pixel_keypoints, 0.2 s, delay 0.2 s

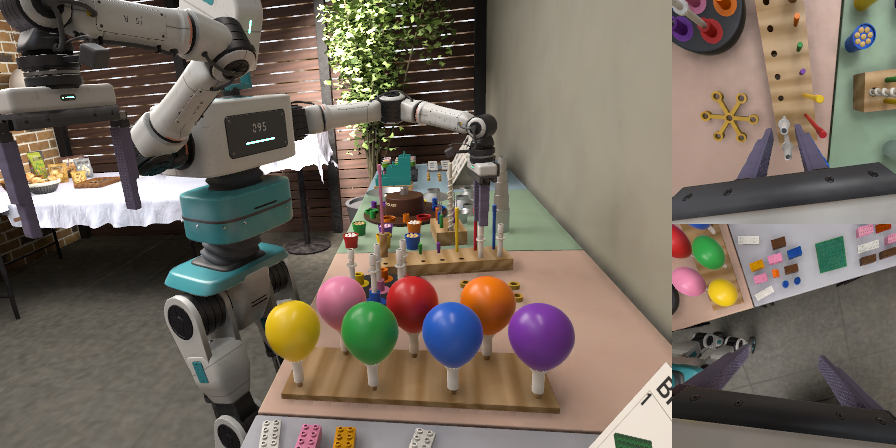R -339 -15 633, 8 95 29, -56 28 -78, 128. L 410 -13 1315, 8 95 29, 2 -29 96, 40. Base. Camera 550, -8 -95 -29

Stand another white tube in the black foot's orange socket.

R230349500 L643432500640489500646498500 B500500500
